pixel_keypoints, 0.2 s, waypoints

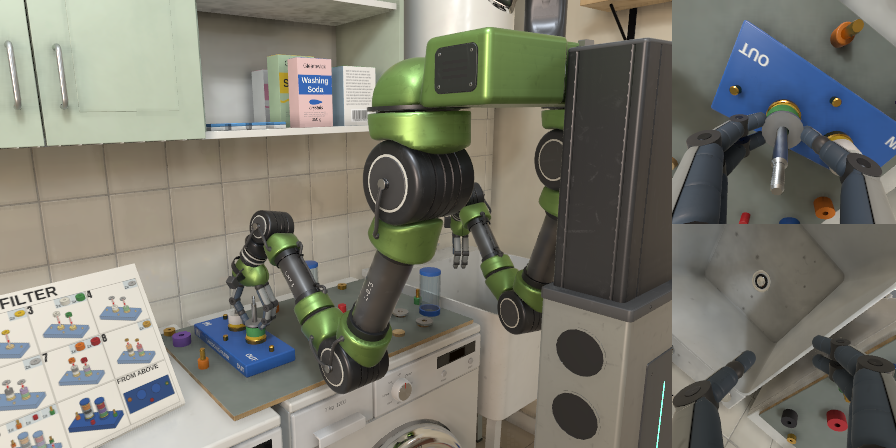R 369 100 1509, 4 90 43, -6 44 -90, 62, tips 0 -40 146, 12 39 147, -12 39 147. L -190 225 1163, 5 98 19, -89 -4 46, 35, tips 0 26 145, 12 -27 146, -12 -25 146. Base. Camera 546, -3 -98 -21

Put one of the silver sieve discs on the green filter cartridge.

R613496505610540506614561501t500499500i500500500m500500500 L414567500411640497425643503t500495499i500505499m500505499 B500500500
